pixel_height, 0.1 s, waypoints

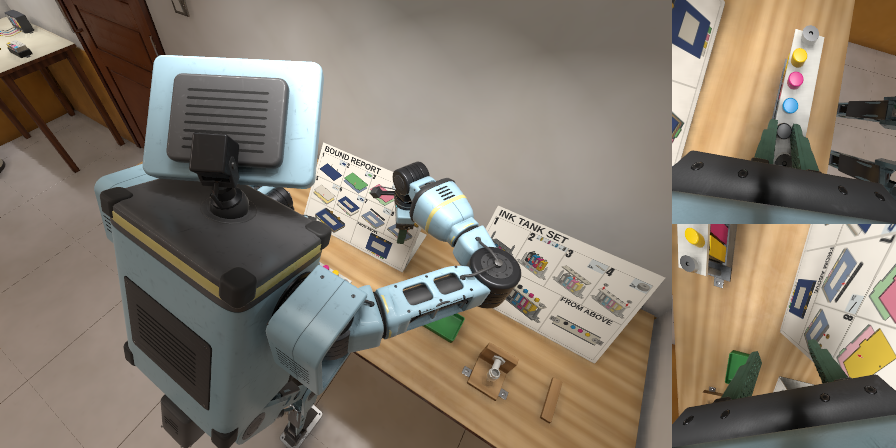R 186 831 657, 1 100 0, 8 0 100, 66. L -95 926 631, 37 89 -26, -57 -1 -82, 19. Base. Camera 1037, 0 77 63, 100 1 0

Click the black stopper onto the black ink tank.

R399229206500500501500 L306255111500499500515 B500500500
